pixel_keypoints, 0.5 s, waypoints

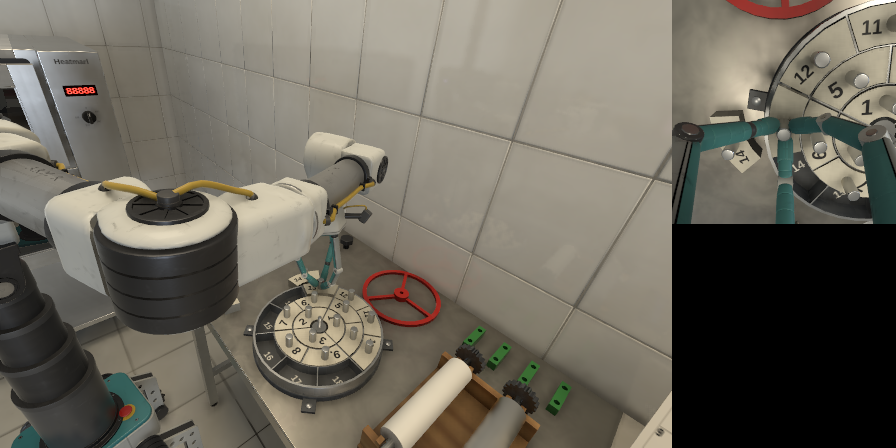R -34 128 723, -8 85 52, -39 45 -80, 9, tips 0 -11 199, 9 6 199, -9 6 200. Base. Camera 543, 7 -86 -51

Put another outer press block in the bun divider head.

R487522506486583501482592511t500509497i488493495m512493495 B500500500
